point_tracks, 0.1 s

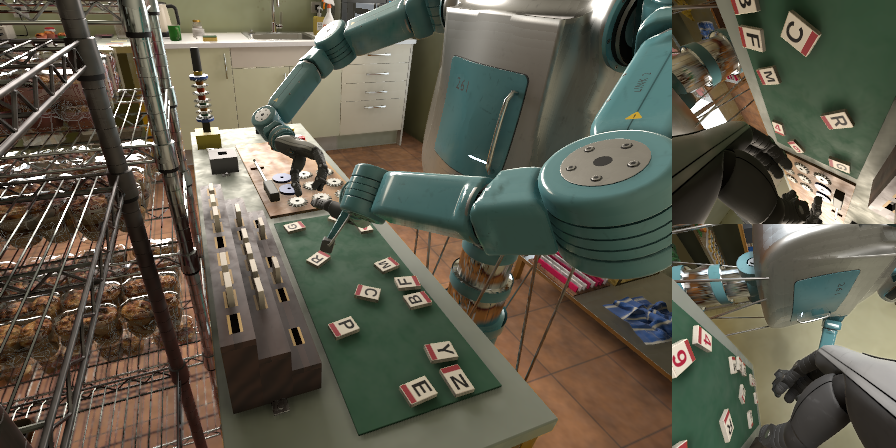R -62 -81 851, 6 96 -28, 81 -21 -54, 38, tips 15 20 124, 21 74 126, 4 73 125. L -17 -31 737, -67 -16 73, -68 -25 -69, 39, tips 15 -20 124, 21 -73 125, 4 -74 126. Base. Camera 501, 3 -85 -53
0: (305.3, 138.5, 0.885)
1: (297.3, 190.1, 0.867)
2: (317.6, 183.3, 0.835)
3: (0.015, 0.020, 0.124)
4: (0.021, 0.074, 0.126)
5: (0.004, 0.073, 0.125)
10: (372.4, 215.9, 0.650)
11: (315.4, 202.4, 0.717)
12: (336.8, 210.9, 0.757)
13: (0.015, -0.020, 0.124)
14: (0.021, -0.073, 0.125)
15: (0.004, -0.074, 0.126)
base: (0.000, 0.000, 0.000)

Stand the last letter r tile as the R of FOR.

0: (306.1, 144.9, 0.871)
1: (298.5, 197.8, 0.857)
2: (319.3, 191.5, 0.825)
10: (374.1, 219.2, 0.634)
11: (321.5, 203.4, 0.713)
12: (343.7, 215.4, 0.747)
